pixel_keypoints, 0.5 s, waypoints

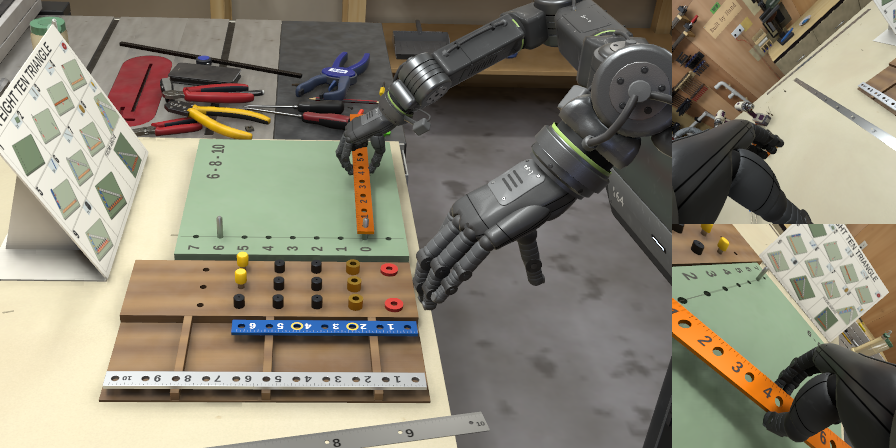R 44 -102 1558, -5 78 63, -100 -3 -5, 23, tips 13 21 104, 19 56 106, 6 56 105, -9 36 47, -18 35 43. L 123 47 737, -3 84 54, 98 -7 16, 81, tips 13 10 103, 18 -89 104, 3 -90 105, -11 -90 102, -24 -88 86. Base. Camera 829, 3 -84 -54

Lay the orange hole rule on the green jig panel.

R528334508531422504516422504t501519495i500490497m499490496r500500500l500500500 L662396500698574500586589500 B500500500
